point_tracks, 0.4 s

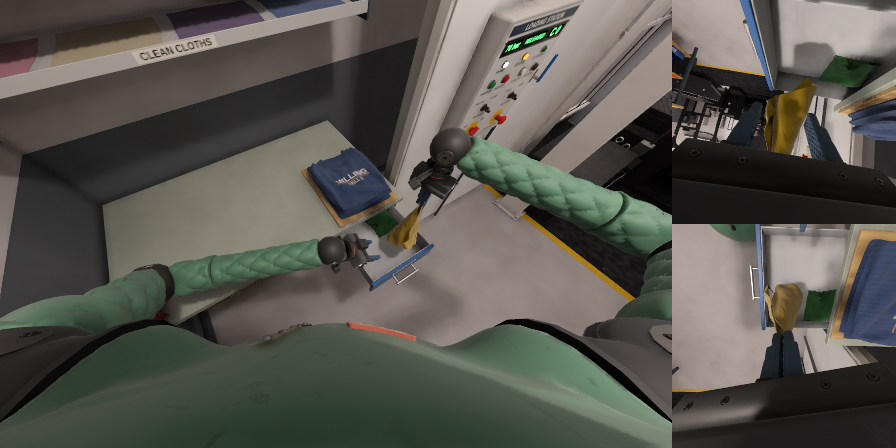R 271 -74 712, 0 52 85, -73 -58 36, 2. L 134 95 823, 72 7 69, -39 -78 49, 56. Base. Head 0 58. Camera 1664, 0 -52 -85
0: (434.6, 172.7, 0.609)
1: (423.4, 201.5, 0.708)
2: (417.5, 197.8, 0.716)
10: (349.4, 249.4, 0.740)
11: (366.7, 240.5, 0.841)
12: (376.4, 257.8, 0.805)
base: (0.000, 0.000, 0.000)
head: (-0.002, 1.013)

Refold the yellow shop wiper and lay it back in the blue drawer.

0: (434.7, 172.7, 0.609)
1: (423.6, 201.6, 0.708)
2: (417.3, 197.7, 0.716)
10: (360.1, 242.3, 0.758)
11: (382.1, 236.2, 0.839)
12: (388.3, 250.4, 0.809)
head: (-0.003, 1.010)
